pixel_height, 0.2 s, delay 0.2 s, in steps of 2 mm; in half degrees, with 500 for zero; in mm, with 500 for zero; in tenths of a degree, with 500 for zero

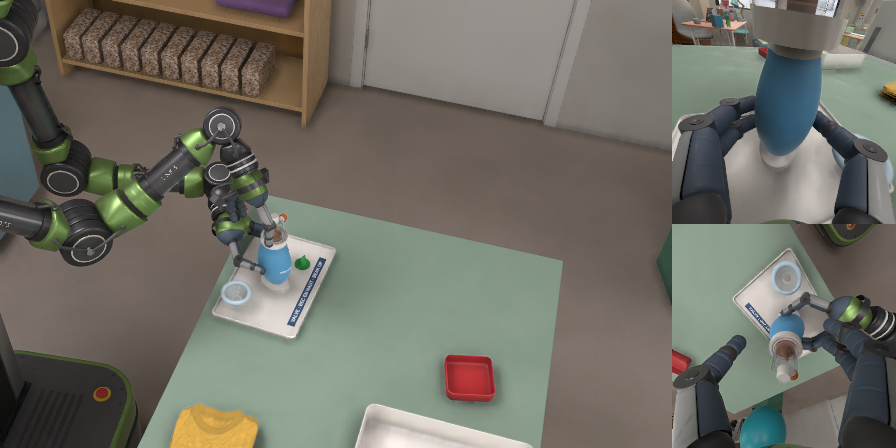R -108 1353 1297, 5 100 -3, -65 6 76, 85, tips 0 -52 146, 12 51 147, -12 50 147. L -73 1493 1334, 77 22 -60, -61 -2 -79, 54, tips 0 36 144, 12 -35 146, -12 -35 146. Base. Camera 2414, 3 72 70, 100 -5 0

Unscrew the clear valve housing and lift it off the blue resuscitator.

R273217529504539504501t500501500i500500500m500500500 L270259460499500501485t500471493i500523495m500527492 B500500500
